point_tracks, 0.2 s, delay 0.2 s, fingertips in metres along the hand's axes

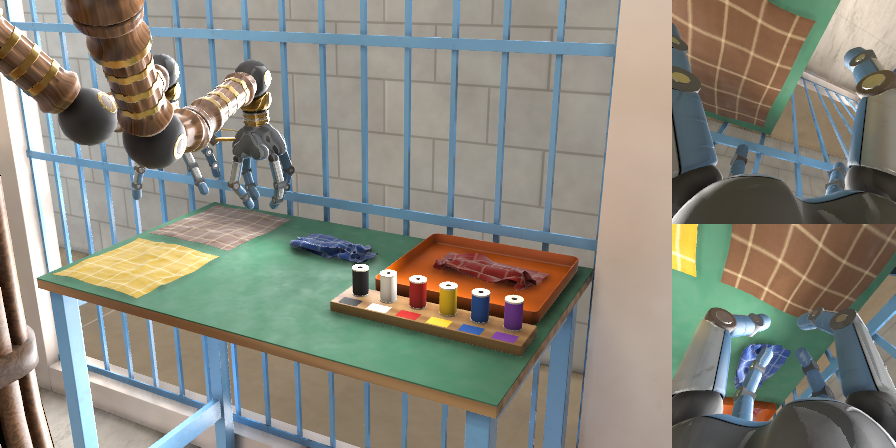R -169 -63 1822, 6 92 39, 79 -28 54, 60, tips 0 -40 179, 40 0 179, 0 39 179, -40 0 179. L -400 -106 1955, 6 92 39, -79 28 -54, 195, tips 0 110 179, 145 0 159, 0 -110 179, -146 0 158. Base. Camera 618, -2 -94 -33
0: (258.3, 147.3, 1.775)
1: (248.8, 200.6, 1.800)
2: (277.5, 191.8, 1.843)
3 thumb: (0.000, -0.040, 0.179)
4 index: (0.040, 0.000, 0.179)
5 middle: (0.000, 0.039, 0.179)
6 ring: (-0.040, 0.000, 0.179)
10: (170.0, 135.5, 1.908)
11: (137.0, 192.2, 1.897)
12: (214.2, 170.9, 2.013)
13 thumb: (0.000, 0.110, 0.179)
14 index: (0.145, 0.000, 0.159)
15 middle: (0.000, -0.110, 0.179)
16 ring: (-0.146, 0.000, 0.158)
base: (0.000, 0.000, 0.000)

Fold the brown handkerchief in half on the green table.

0: (258.3, 147.3, 1.776)
1: (227.8, 207.1, 1.770)
2: (296.8, 185.9, 1.874)
3 thumb: (0.000, -0.104, 0.181)
4 index: (0.130, 0.000, 0.169)
5 middle: (0.000, 0.100, 0.182)
6 ring: (-0.130, 0.000, 0.169)
10: (170.0, 135.5, 1.909)
11: (137.0, 192.3, 1.897)
12: (214.2, 170.9, 2.013)
14 index: (0.146, 0.000, 0.158)
15 middle: (0.000, -0.109, 0.179)
